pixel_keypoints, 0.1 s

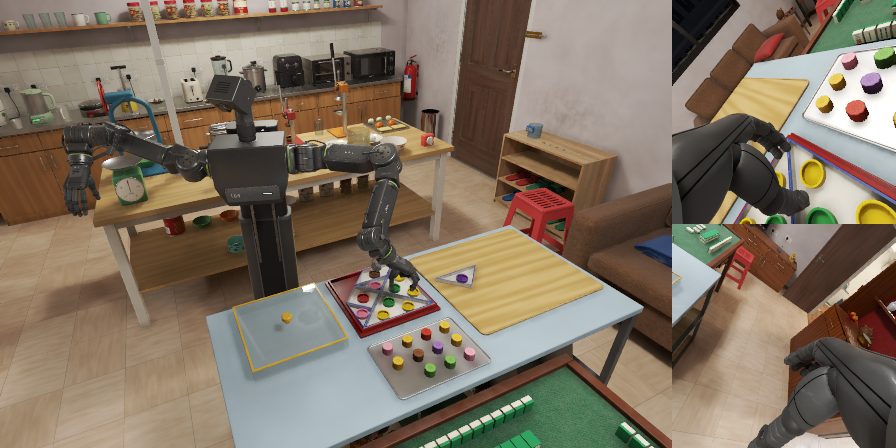R -730 -58 1219, 4 86 51, 7 50 -86, 81, tips 13 -10 103, 18 89 104, 3 90 105, -11 90 102, -24 88 86. L 209 198 1285, 4 86 51, -100 3 2, 45, tips 13 -10 104, 20 -68 105, 5 -68 105, -8 -34 55, -18 -33 50. Base. Camera 934, -4 -86 -50

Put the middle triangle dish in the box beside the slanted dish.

R241414500263458500248482500 L585539532572586527594582534t500501500i500500500m500500500r499500500l500500500 B500500500
